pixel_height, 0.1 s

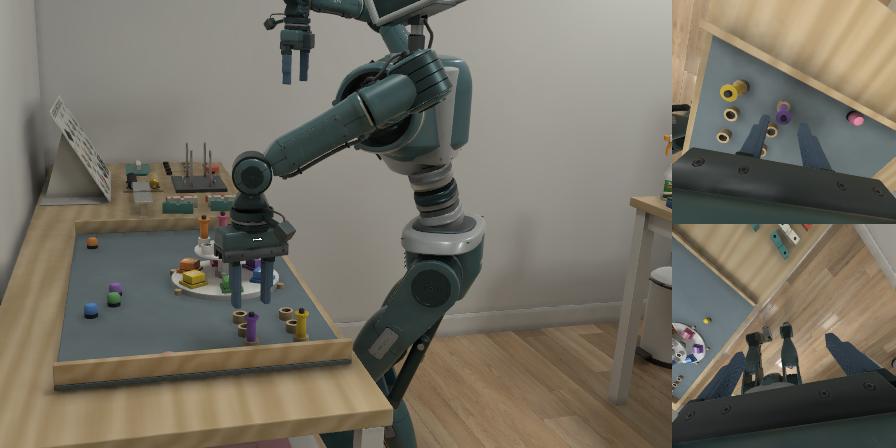R -98 168 1989, 0 100 0, 31 0 95, 110. L -121 455 1157, 0 100 0, -87 0 -49, 40. Base. Camera 557, 1 27 96, 100 -4 0

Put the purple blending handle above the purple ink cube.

R294077389 L250306086 B500500500
